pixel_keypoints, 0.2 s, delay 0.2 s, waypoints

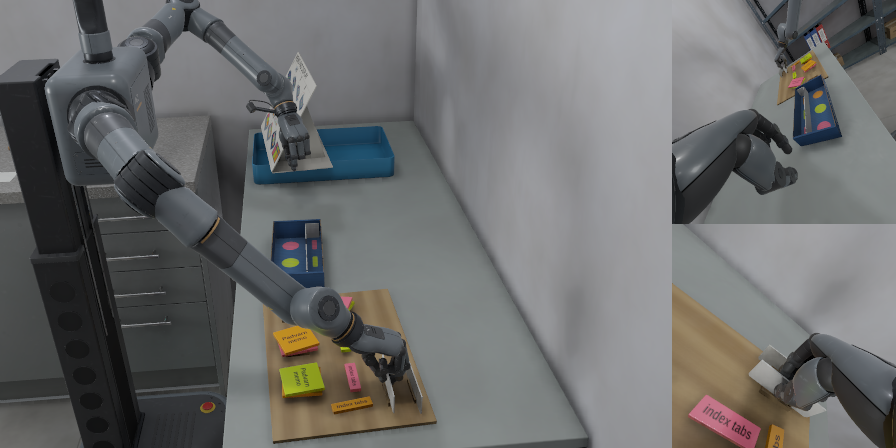R 97 286 1277, 15 87 48, 98 -19 5, 0, tips 17 39 123, 24 53 124, 6 53 124, -13 41 59. L -118 -170 1880, 7 91 41, -46 -33 82, 10, tips 17 -28 124, 25 -65 125, 6 -44 75, -13 -40 67. Base. Camera 909, -3 -88 -47

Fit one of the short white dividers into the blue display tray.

R532599510535676510544672511t502514495i499492497m500495497r500502497 L453346500454405502460411498t500500500i500500500m500500501r500499499 B500500500
